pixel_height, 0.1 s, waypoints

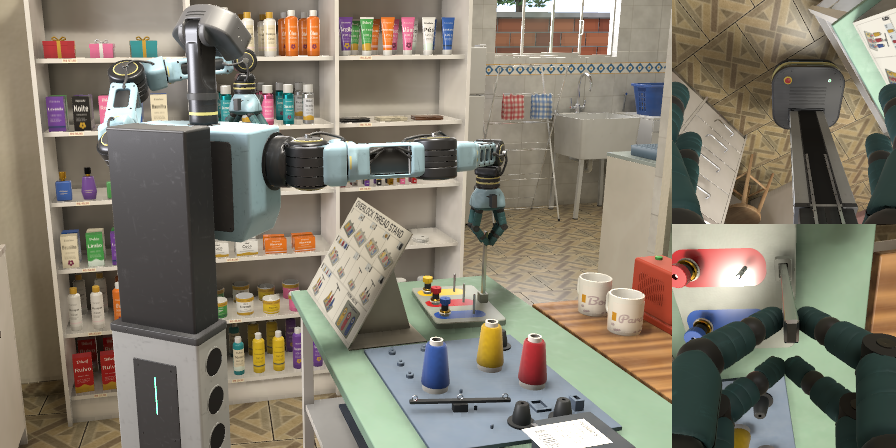R 382 477 1779, 2 100 1, 99 -2 12, 5, tips 19 -7 132, 19 14 131, -19 7 130, -19 -6 130. L -248 254 1974, 0 100 0, 92 0 -40, 112, tips 19 66 131, 19 -66 131, -19 -66 131, -19 66 131. Base. Camera 672, 0 24 97, 100 1 0

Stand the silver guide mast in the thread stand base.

R486238194500500500510t500491499i500506499m500506500r500493500 L246142418500500500500 B500499500
